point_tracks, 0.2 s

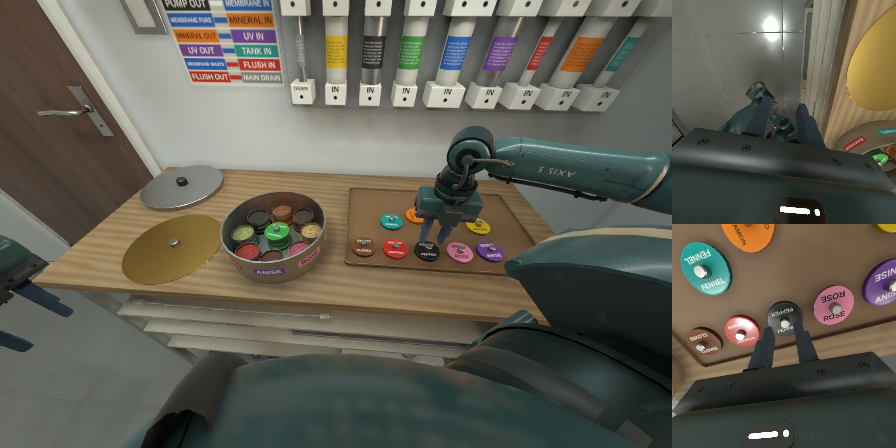R 218 30 508, 0 72 70, 99 10 -11, 28. L -393 134 297, 1 72 70, 32 -66 68, 36. Base. Head -26 44. Camera 1252, 0 -72 -70
0: (449.8, 193.4, 0.424)
1: (420.3, 235.1, 0.511)
2: (442.1, 237.3, 0.505)
10: (-79.2, 273.1, 0.213)
11: (62.1, 305.0, 0.316)
12: (10.7, 345.8, 0.278)
base: (0.000, 0.000, 0.000)
head: (-0.455, 0.772)

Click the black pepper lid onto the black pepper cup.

0: (450.6, 193.6, 0.425)
1: (421.1, 235.3, 0.511)
2: (442.9, 237.5, 0.506)
10: (-78.6, 273.1, 0.213)
11: (62.3, 305.0, 0.316)
12: (10.9, 345.7, 0.278)
